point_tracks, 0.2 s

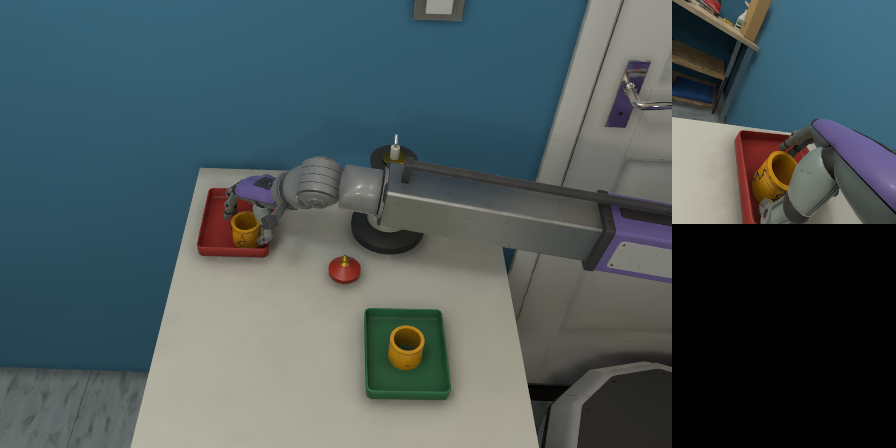R -166 1 1296, -25 65 72, -72 -62 30, 66, tips 15 5 122, 24 86 123, 6 86 123, -8 29 69, -17 31 61. Camera 970, 2 -70 -71
0: (255.4, 178.3, 1.209)
1: (260.6, 238.3, 1.283)
2: (228.4, 209.3, 1.309)
3: (0.015, 0.005, 0.122)
4: (0.024, 0.086, 0.123)
5: (0.006, 0.086, 0.123)
6: (-0.008, 0.029, 0.069)
7: (-0.017, 0.031, 0.061)

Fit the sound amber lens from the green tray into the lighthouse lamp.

0: (255.6, 177.6, 1.208)
1: (261.3, 238.2, 1.281)
2: (228.1, 208.2, 1.308)
3: (0.015, 0.006, 0.122)
4: (0.023, 0.089, 0.123)
5: (0.006, 0.089, 0.122)
6: (-0.008, 0.030, 0.075)
7: (-0.017, 0.031, 0.067)
